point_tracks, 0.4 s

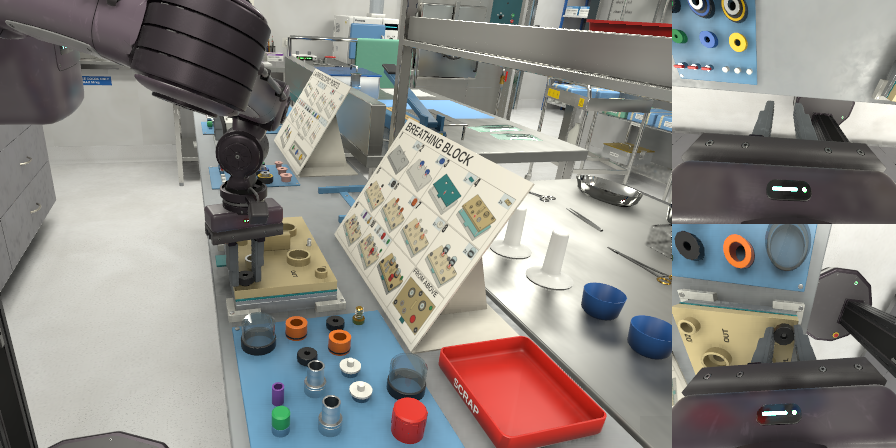R -146 83 796, -6 91 40, -88 14 -45, 26. L -287 -222 1210, -5 91 40, 28 40 -87, 27. Base. Camera 1321, 6 -91 -40
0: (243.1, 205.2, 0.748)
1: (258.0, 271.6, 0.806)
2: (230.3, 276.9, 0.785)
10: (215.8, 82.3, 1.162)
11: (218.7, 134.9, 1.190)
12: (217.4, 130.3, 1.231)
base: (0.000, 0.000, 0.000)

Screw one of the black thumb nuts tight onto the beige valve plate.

0: (242.2, 205.7, 0.747)
1: (248.6, 276.2, 0.792)
2: (238.3, 273.0, 0.799)
10: (215.7, 82.3, 1.162)
11: (218.6, 134.9, 1.190)
12: (217.3, 130.3, 1.231)
